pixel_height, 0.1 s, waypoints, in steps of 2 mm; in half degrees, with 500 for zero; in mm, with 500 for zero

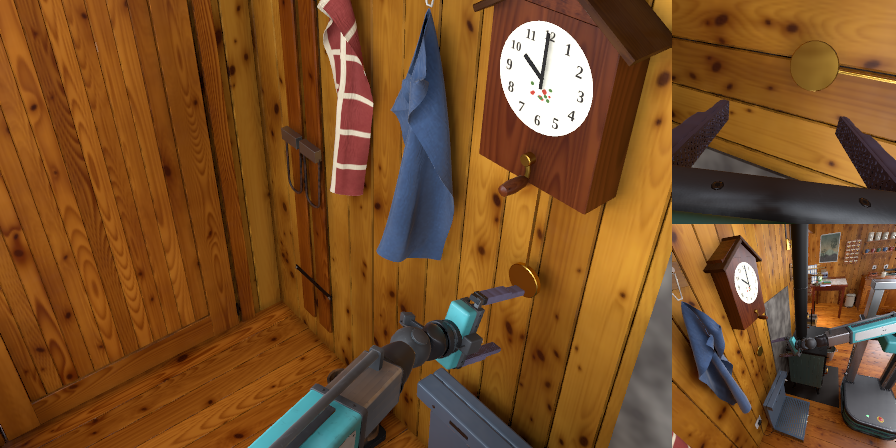R 301 1053 1030, 76 34 56, 27 -94 21, 128. Camera 2034, -2 61 79, 100 3 0

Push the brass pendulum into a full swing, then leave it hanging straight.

done
